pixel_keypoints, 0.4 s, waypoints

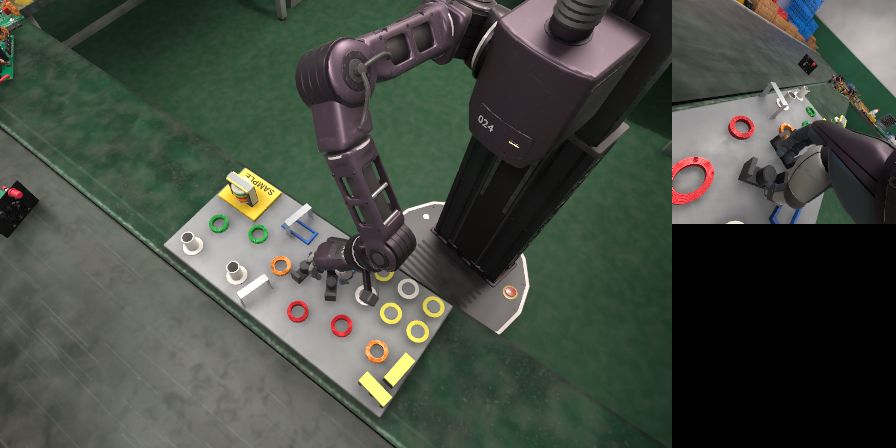R -10 101 858, 1 49 87, -94 -30 17, 34, tips 13 16 104, 20 62 105, 5 63 105, -8 34 56, -18 33 51. Base. Camera 1617, 0 -48 -87

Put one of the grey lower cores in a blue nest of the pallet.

R493547530508593526480578527t500500500i500500500m500500500l500499500 B500500500
